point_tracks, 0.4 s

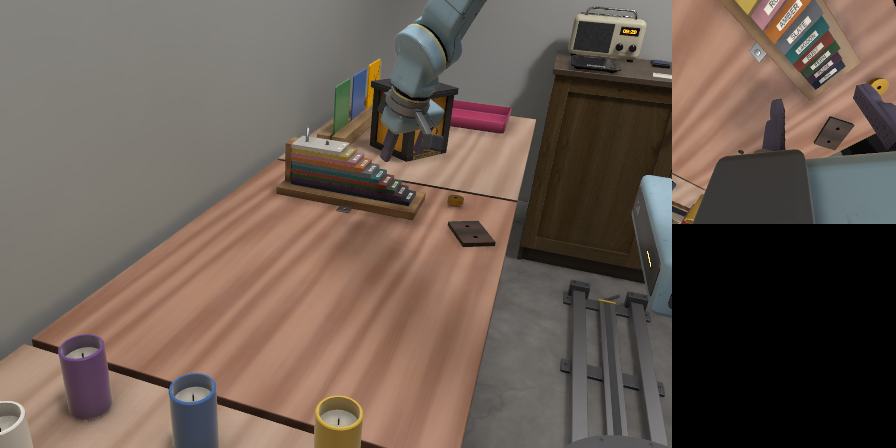R 90 -120 1025, -24 74 63, 78 -23 58, 68. Base. Camera 459, 5 -90 -44
0: (411.0, 89.6, 0.950)
1: (368.6, 156.3, 1.000)
2: (406.7, 147.8, 1.050)
base: (0.000, 0.000, 0.000)

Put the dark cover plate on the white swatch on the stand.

0: (451.4, 117.0, 0.920)
1: (407.1, 180.5, 0.986)
2: (454.5, 176.2, 1.014)
